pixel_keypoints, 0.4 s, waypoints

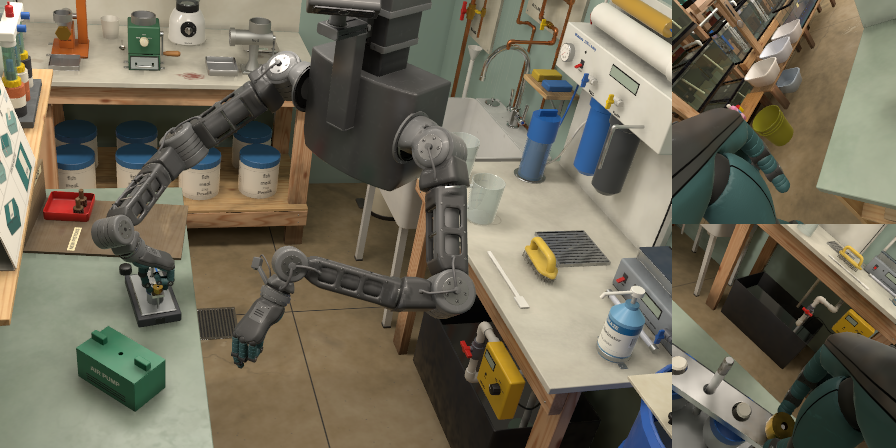R -445 156 1946, -12 83 55, 89 -15 42, 11, tips 15 30 125, 15 67 126, 7 44 74, -10 40 66. L -188 282 1656, -12 84 54, 54 -40 74, 16, tips 15 -25 124, 15 -69 126, 7 -43 74, -10 -40 66. Base. Camera 1342, 12 -83 -54

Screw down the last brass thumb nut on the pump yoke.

R322533500318590504326593496t501514495i503483495m500500496r500500496 L415631500415691499407702501t500500500i500500500m499500500r500500500 B500500500
